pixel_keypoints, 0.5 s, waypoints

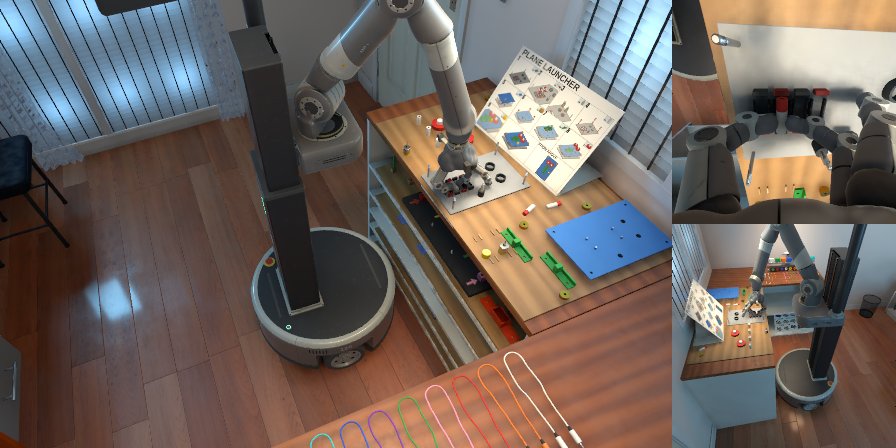R 376 -120 1565, 14 61 78, 93 -36 11, 8, tips 0 -19 158, 30 101 173, 0 12 160, -30 101 173. Base. Camera 1955, -5 -65 -76

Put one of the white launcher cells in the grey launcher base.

R618399498611442498622437499t500495500i500500500m500505500r500500500 B500500500
